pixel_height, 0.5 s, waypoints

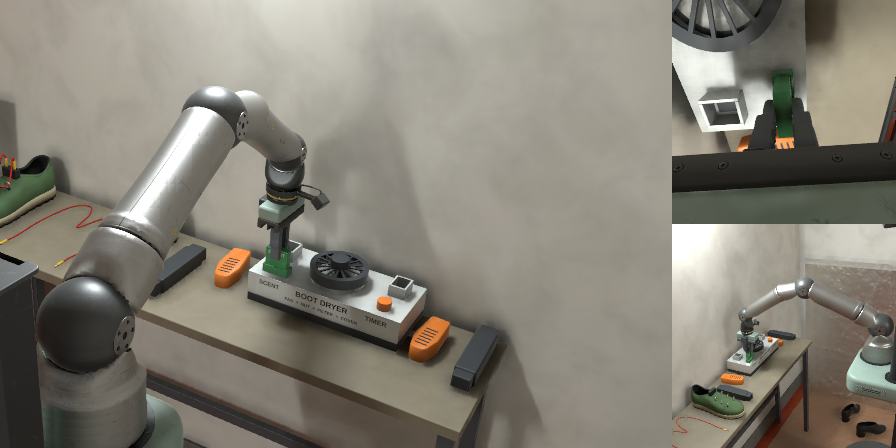R -33 855 1497, 0 100 1, -43 1 -90, 15. Base. Camera 975, 5 46 89, 100 -10 0

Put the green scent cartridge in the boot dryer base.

R277259099500500500486 B500500500
